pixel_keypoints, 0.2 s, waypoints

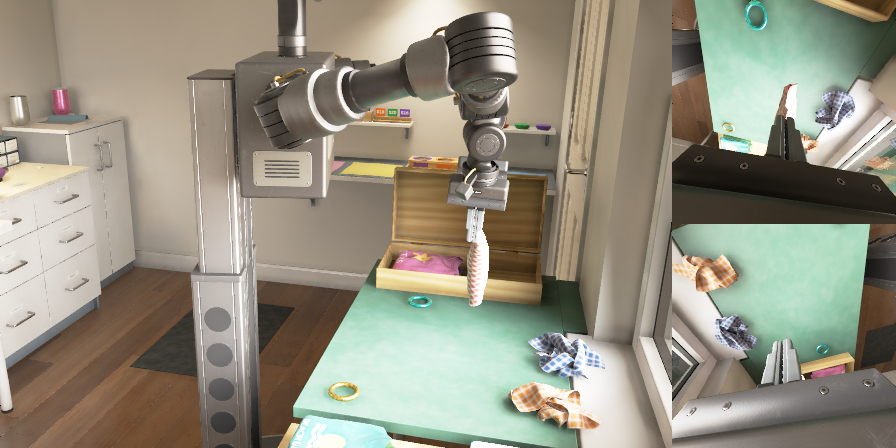R 277 22 1350, 0 88 48, -95 -14 27, 2. L 328 -32 1553, -9 99 11, 98 11 -19, 2. Base. Camera 742, 1 -95 -31

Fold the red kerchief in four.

R641435504638516504630515502 L646397501646475504634473505 B500500500
